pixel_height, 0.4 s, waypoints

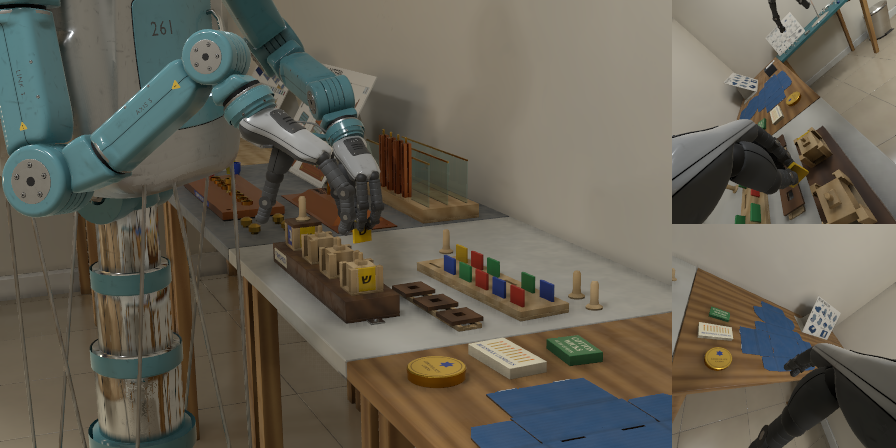R -48 311 1334, 0 100 0, 89 0 -45, 96, tips 15 -12 123, 21 106 124, 4 106 125. L 28 423 1777, 3 100 -3, -49 4 87, 0, tips 16 -40 125, 22 -56 125, 4 -55 126. Base. Camera 553, -1 23 97, 100 3 0

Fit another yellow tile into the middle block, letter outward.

R304217242 L341226122499521501499t501489496i499506498m500505498 B500500500
